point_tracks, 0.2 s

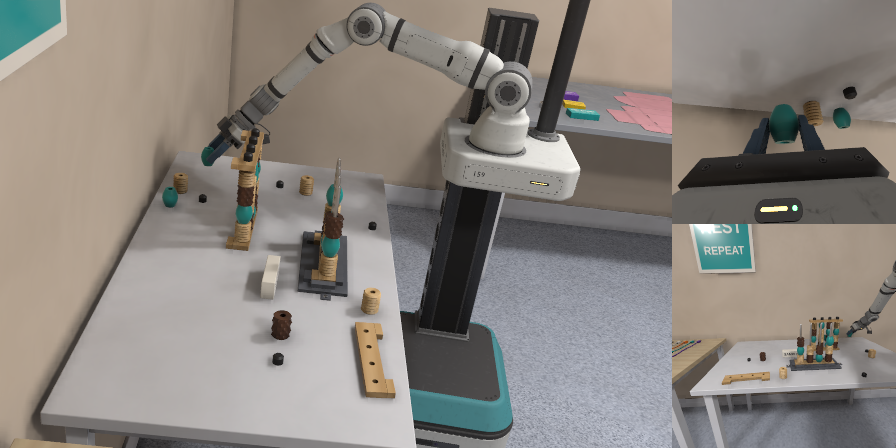R -362 -197 2111, -71 69 9, 36 48 -80, 40. Base. Camera 916, 12 -88 -46
0: (238.0, 124.7, 2.100)
1: (206.3, 150.1, 2.135)
2: (210.9, 158.5, 2.087)
base: (0.000, 0.000, 0.000)

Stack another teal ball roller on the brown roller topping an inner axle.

0: (238.0, 110.4, 2.060)
1: (205.4, 136.0, 2.093)
2: (208.7, 143.0, 2.052)
